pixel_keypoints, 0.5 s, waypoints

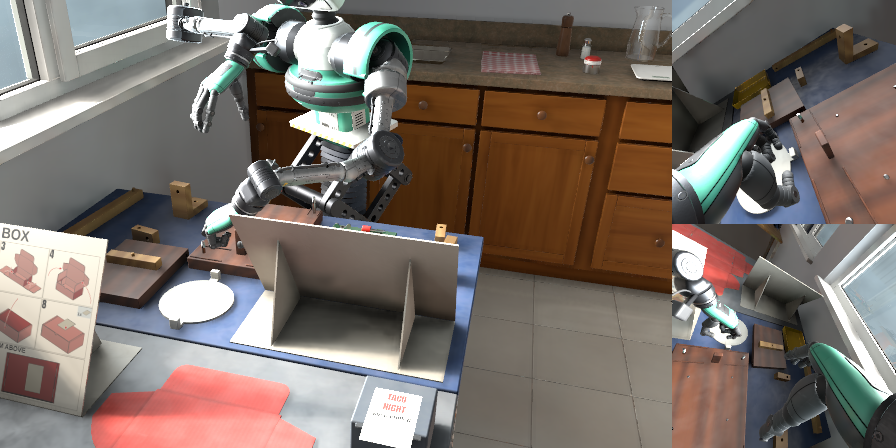R -261 -241 1503, 0 89 46, -71 32 -62, 96, tips 15 -12 123, 21 106 124, 4 106 125, -13 107 122, -28 104 102. L -235 55 1419, 3 82 57, 98 8 -18, 21, tips 17 -21 106, 17 -71 108, 6 -44 74, -10 -40 66, -21 -39 60. Base. Camera 1542, 0 -89 -46

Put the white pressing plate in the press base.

R385271500409338500368355500 L377494514394561511374558514t500501500i500500500m500500500r500500500l500500500 B500500500
